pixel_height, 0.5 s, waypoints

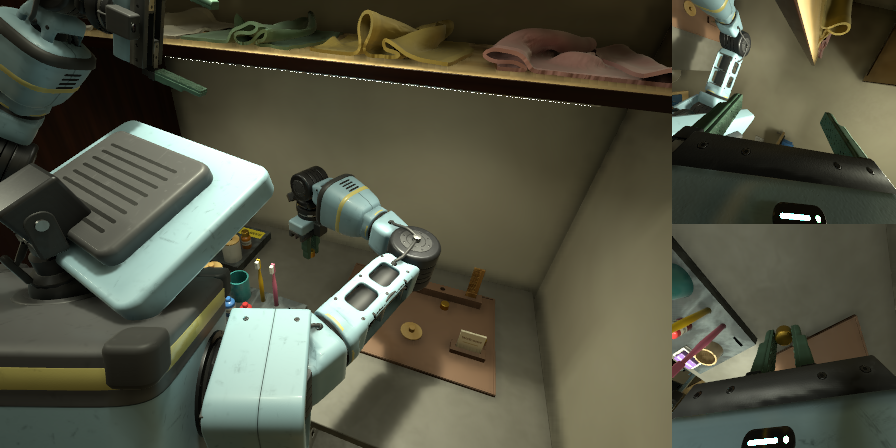R -50 607 745, 0 100 1, 62 -1 78, 22. L -189 86 556, 92 32 -21, 31 -95 -4, 110. Base. Camera 734, 2 57 82, 100 -3 0

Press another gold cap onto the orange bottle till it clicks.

R248254133500570500486 L201048647 B500500500
